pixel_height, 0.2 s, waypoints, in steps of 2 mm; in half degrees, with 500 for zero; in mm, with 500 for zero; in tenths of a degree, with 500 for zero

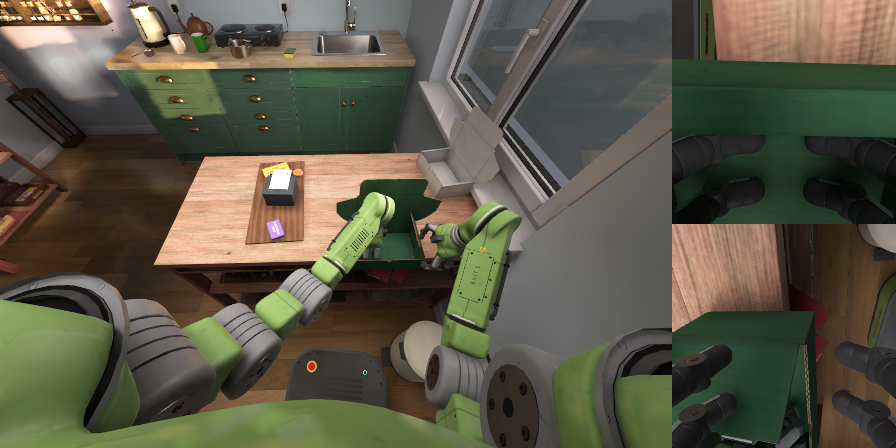R 287 619 331, -15 95 27, -5 26 -96, 66, tips 19 -41 142, 18 41 143, -18 41 142, -18 -41 142. L 118 744 399, 0 100 1, -2 -1 100, 22, tips 18 19 131, 18 -19 130, -18 -19 130, -18 20 131. Base. Camera 1524, 0 82 57, 100 0 0

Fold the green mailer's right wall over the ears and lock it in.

R426247450498455478499t500500500i500500500m500500500r500501500 L366251384499500500508t501502502i500495504m500497503r500499501 B500500500
